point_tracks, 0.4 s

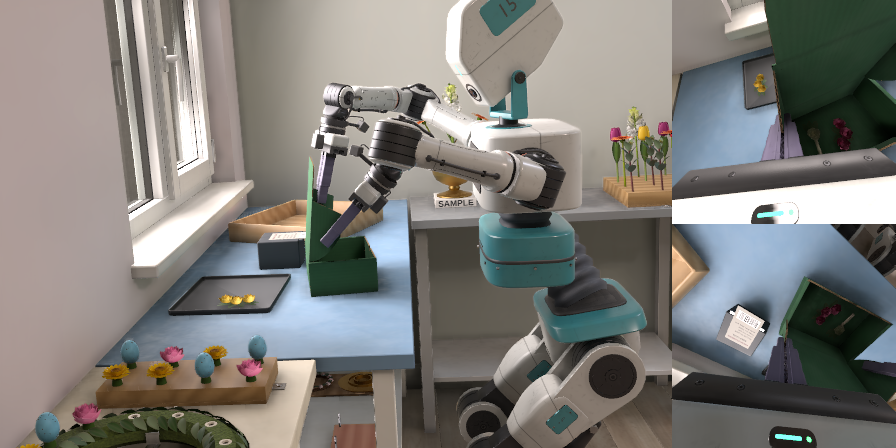R -38 -66 2083, -18 97 15, 35 20 -91, 2. L -18 36 1864, -63 73 28, 21 -18 96, 2. Base. Camera 543, -7 -98 -20
0: (328.2, 150.1, 2.066)
1: (318.4, 196.2, 2.093)
2: (321.3, 197.7, 2.073)
10: (360.9, 199.8, 1.831)
11: (328.3, 237.8, 1.875)
12: (326.1, 239.8, 1.853)
base: (0.000, 0.000, 0.000)

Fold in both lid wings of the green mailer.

0: (334.9, 152.4, 2.054)
1: (323.3, 197.8, 2.086)
2: (323.7, 199.2, 2.067)
10: (361.5, 201.2, 1.857)
11: (325.6, 238.4, 1.885)
12: (325.4, 240.3, 1.865)
